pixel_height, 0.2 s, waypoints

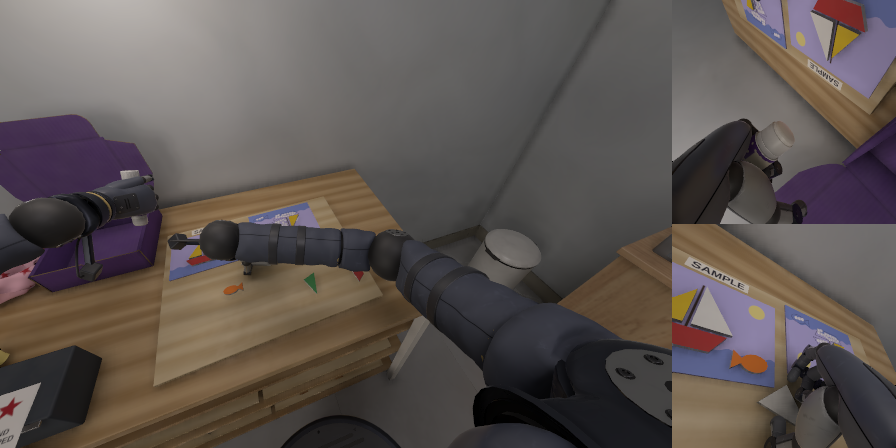R -215 525 393, 0 100 -1, 1 1 100, 27, tips 16 18 107, 16 75 108, 6 44 74, -9 40 66, -21 39 59. L -466 358 445, -65 32 69, -76 -28 -59, 9, tips 15 -12 124, 19 -37 68, 5 -35 67, -9 -32 62, -28 -85 109. Base. Camera 534, 0 71 71, 100 0 0

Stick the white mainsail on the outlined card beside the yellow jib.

R253259007500500500494t500504499i500495500m500500500r500500500l500500500 L133196176500500500503t500500500i500497496m500496495r500497495l500499500 B500500500
